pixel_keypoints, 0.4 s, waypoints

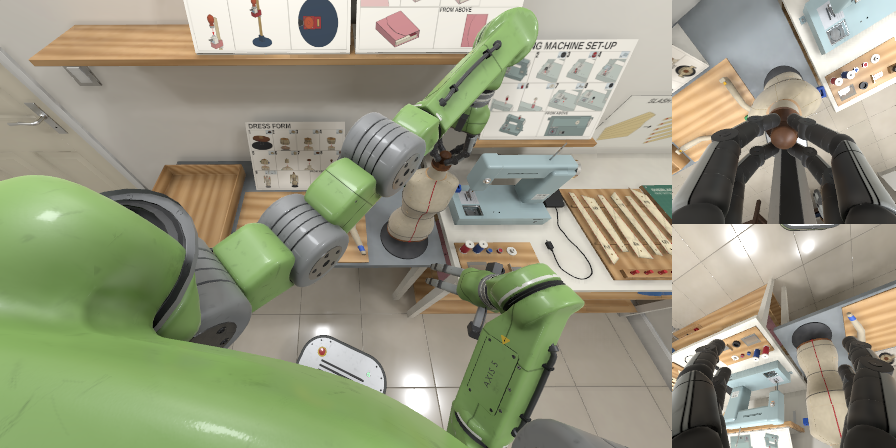R 301 146 564, 15 19 97, -92 -34 21, 126, tips 18 -74 147, 18 74 147, -18 74 147, -18 -74 147. L 287 -181 626, 0 52 85, 85 45 -28, 7, tips 19 11 147, 18 -12 147, -18 -12 147, -18 12 147. Base. Camera 1658, 0 -52 -85

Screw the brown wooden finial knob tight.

R649597500t500500500i500500500m500500500r500500500 L629333500612397502604394497t500500499i500507500m500500500r500493500 B500500500
